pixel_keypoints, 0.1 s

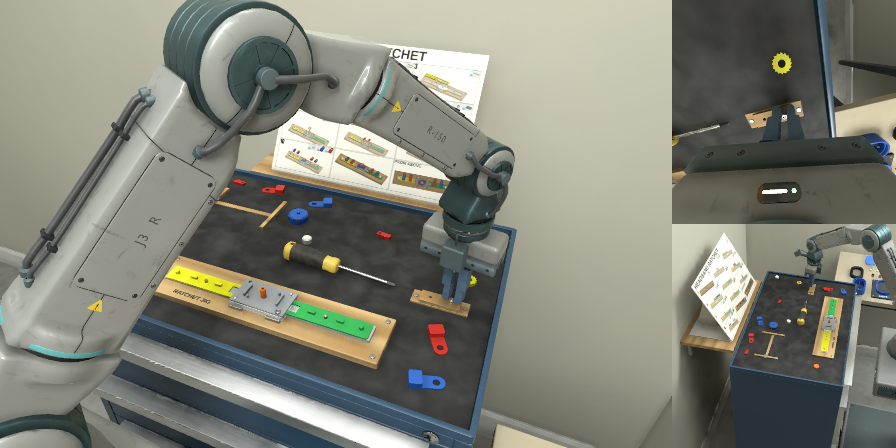R 182 106 748, 0 82 57, 83 32 -46, 8. Base. Camera 538, 0 -82 -57

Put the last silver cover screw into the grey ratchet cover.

R628506500611596498623604503 B500500500
